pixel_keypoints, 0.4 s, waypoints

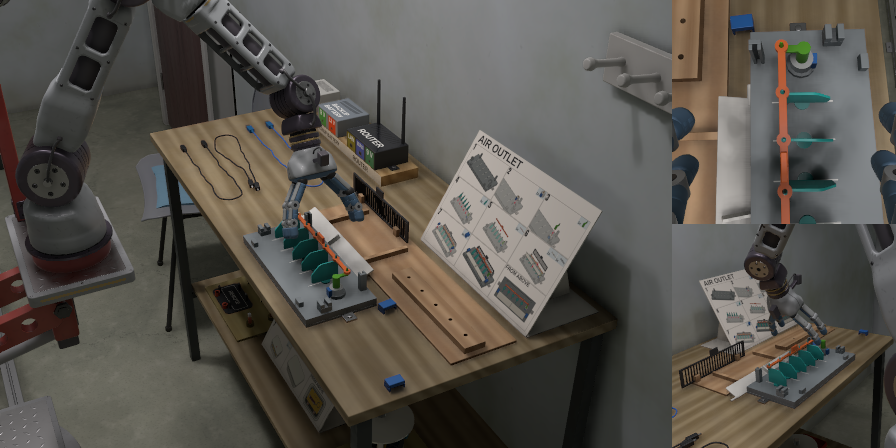R -23 -2 1648, 23 97 6, -90 23 -37, 123, tips 18 -67 147, 18 71 147, -18 71 147, -18 -71 147. Base. Camera 980, -1 -85 -52

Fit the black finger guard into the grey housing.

R480391506520470503467489509t500511500i500483500m500483500r500518500 B500500500
